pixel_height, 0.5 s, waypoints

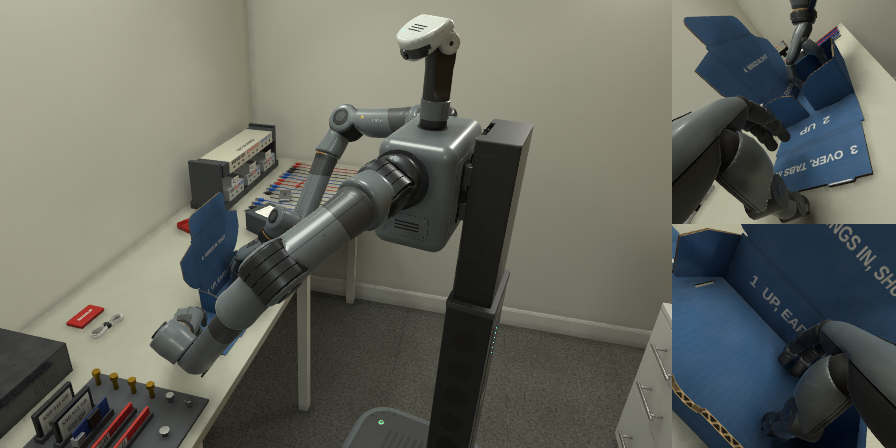R -243 847 1317, 1 100 0, -100 1 3, 56, tips 16 13 123, 27 87 124, 6 83 124, -16 87 121. L -327 832 1024, -4 91 41, 9 42 -90, 63, tips 16 -6 124, 27 -86 125, 6 -86 124, -16 -86 121. Base. Camera 865, 1 45 90, 100 -2 0

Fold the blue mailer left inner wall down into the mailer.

R251283000500500498504t502496501i500498500m500503501r500500500 L202331030501500499499t501499500i500499500m500500500r500500500 B500500500
